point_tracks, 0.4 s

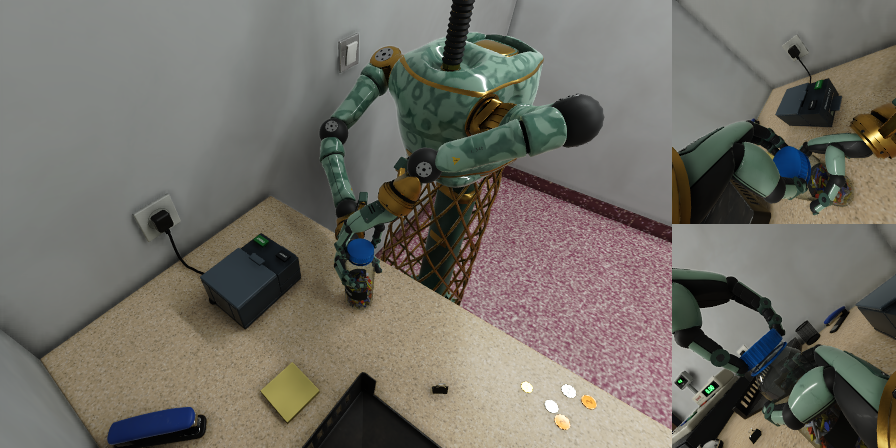R 64 101 739, 63 54 -56, -77 46 -43, 37, tips 14 17 103, 18 77 107, 4 57 105. L 48 44 714, 2 70 71, 96 -21 18, 41, tips 14 -16 104, 18 -69 105, 3 -71 105. Camera 1615, -2 -71 -71
0: (329.3, 240.0, 0.805)
1: (378.4, 267.1, 0.751)
2: (357.0, 282.3, 0.726)
3: (0.014, 0.017, 0.103)
4: (0.018, 0.077, 0.107)
5: (0.004, 0.057, 0.105)
10: (362.4, 198.4, 0.628)
11: (375.9, 242.5, 0.719)
12: (345.1, 249.8, 0.708)
13: (0.014, -0.016, 0.104)
14: (0.018, -0.069, 0.105)
15: (0.003, -0.071, 0.105)

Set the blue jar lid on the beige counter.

0: (338.5, 235.0, 0.817)
1: (374.1, 271.4, 0.745)
2: (355.1, 279.0, 0.733)
3: (0.015, 0.049, 0.093)
4: (0.017, 0.062, 0.108)
5: (0.004, 0.045, 0.101)
10: (361.9, 198.2, 0.628)
11: (366.5, 238.4, 0.727)
12: (353.5, 253.9, 0.700)
13: (0.017, -0.056, 0.086)
14: (0.017, -0.039, 0.097)
15: (0.004, -0.053, 0.101)
